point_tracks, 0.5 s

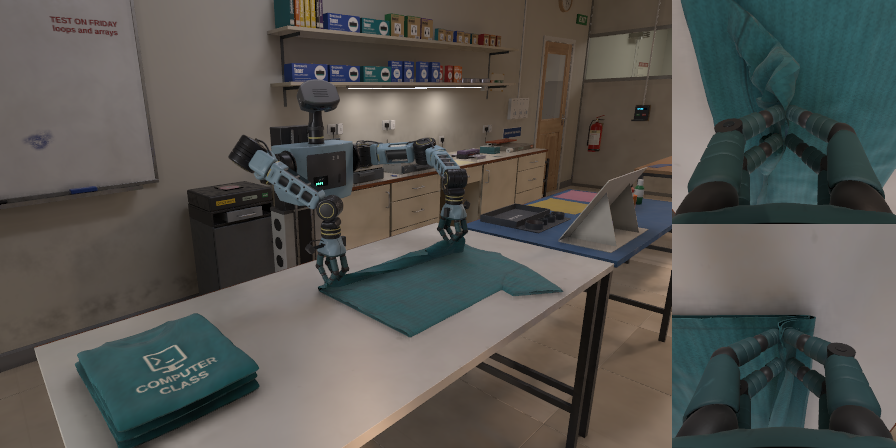R -10 165 1325, 3 96 27, -64 -19 74, 0, tips 19 -10 128, 19 7 128, -19 9 129, -19 -7 128. L 415 55 1554, 3 96 28, 64 20 -74, 0, tips 18 8 128, 19 -5 128, -19 -8 128, -19 8 128. Base. Camera 1346, -3 -96 -27
0: (330.2, 239.7, 1.293)
1: (333.7, 278.0, 1.318)
2: (329.5, 276.1, 1.333)
3: (0.019, -0.010, 0.128)
4: (0.019, 0.007, 0.128)
5: (-0.019, 0.009, 0.129)
6: (-0.019, -0.007, 0.128)
10: (452.8, 205.8, 1.520)
11: (453.5, 239.0, 1.546)
12: (448.8, 237.8, 1.561)
13: (0.018, 0.008, 0.128)
14: (0.019, -0.005, 0.128)
15: (-0.019, -0.008, 0.128)
16: (-0.019, 0.008, 0.128)
base: (0.000, 0.000, 0.000)

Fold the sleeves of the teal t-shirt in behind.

0: (331.5, 244.3, 1.292)
1: (335.0, 282.5, 1.318)
2: (330.8, 280.7, 1.332)
3: (0.019, 0.007, 0.119)
4: (0.019, -0.019, 0.111)
5: (-0.019, -0.019, 0.111)
6: (-0.019, 0.020, 0.111)
10: (456.1, 216.8, 1.519)
11: (456.9, 249.9, 1.545)
12: (452.1, 248.5, 1.560)
13: (0.019, -0.008, 0.119)
14: (0.019, 0.019, 0.112)
15: (-0.019, 0.020, 0.110)
16: (-0.019, -0.020, 0.110)
